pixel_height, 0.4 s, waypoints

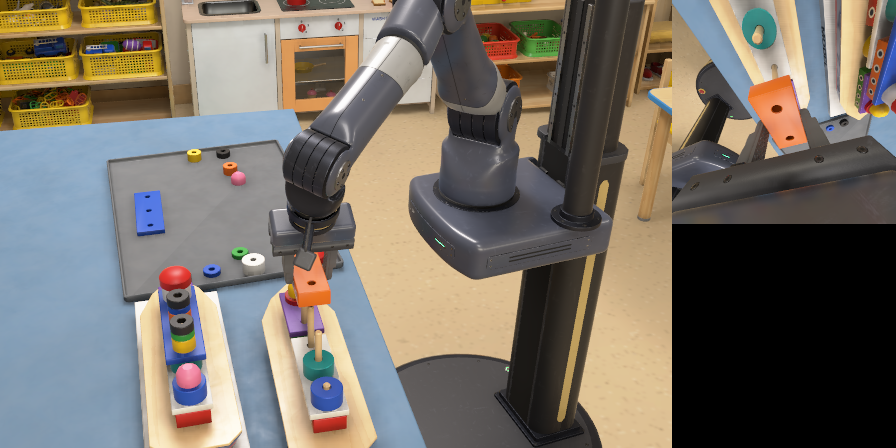R -40 672 997, -7 94 33, -98 -1 -20, 45. Base. Camera 865, 0 51 86, 100 0 0

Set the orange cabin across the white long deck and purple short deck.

R306278180501499500489 B500499500
